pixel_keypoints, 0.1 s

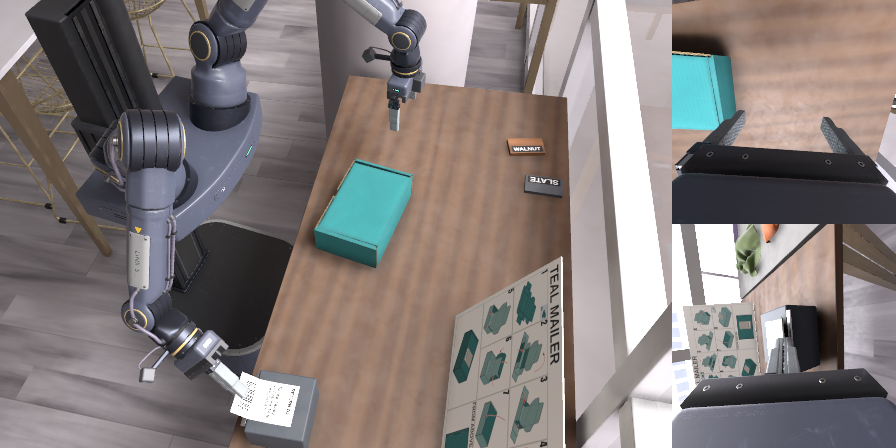R -175 302 1061, 72 69 11, -53 43 73, 0. L 164 -278 1423, 6 59 80, 41 -75 52, 110. Base. Camera 1112, -5 -61 -79

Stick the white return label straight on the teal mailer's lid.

R351672484403737484398741484 L568269500 B500500500
